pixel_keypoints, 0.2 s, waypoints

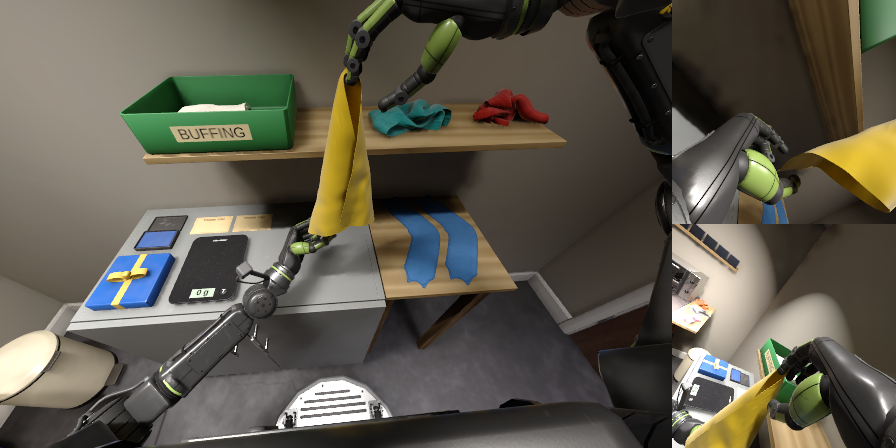R 44 -170 279, -55 48 68, -81 -49 -31, 35, tips 15 21 124, 21 72 125, 4 72 125, -13 72 121, -28 75 109. L -20 10 540, 92 -38 -3, 28 72 -63, 19, tips 15 -23 124, 15 -70 126, 6 -43 74, -10 -40 66, -22 -39 59. Base. Camera 1380, 0 -67 -74

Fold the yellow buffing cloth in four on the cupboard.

R623126500t500500500i500500500r500500500l500500500 L445533501493514501489496501t500500500i500500500m500500500r500500500l500500500 B500500500
